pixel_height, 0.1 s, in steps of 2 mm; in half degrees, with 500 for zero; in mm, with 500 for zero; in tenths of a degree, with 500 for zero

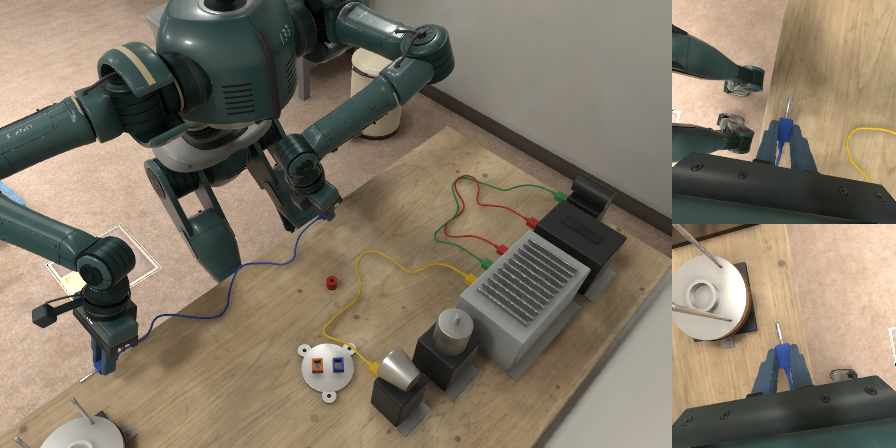R -360 819 408, -22 94 -27, -72 2 69, 17. L -2 829 759, 26 94 23, 68 -1 -73, 17. Base. Camera 1653, 2 75 66, 100 -2 0

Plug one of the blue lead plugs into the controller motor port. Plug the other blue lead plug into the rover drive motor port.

R107344442500485500483 L330200432500515500483
